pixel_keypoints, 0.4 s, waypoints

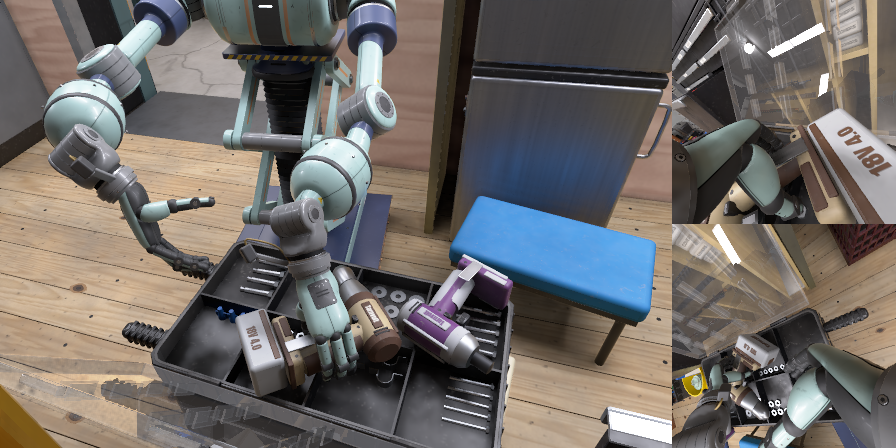R -212 17 750, 98 12 17, -17 94 30, 96, tips 15 -9 124, 21 102 125, 4 103 125, -12 103 122. L -26 206 742, -1 78 62, -45 -56 70, 62, tips 15 -8 124, 21 -86 126, 4 -85 125, -12 -86 122. Camera 1252, -6 -76 -65

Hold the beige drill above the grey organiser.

R290502500371461499365566501t500500501i500500501m500500500r500500500 L481617502473667500493721504t500498500i500502500m500503500r500503500
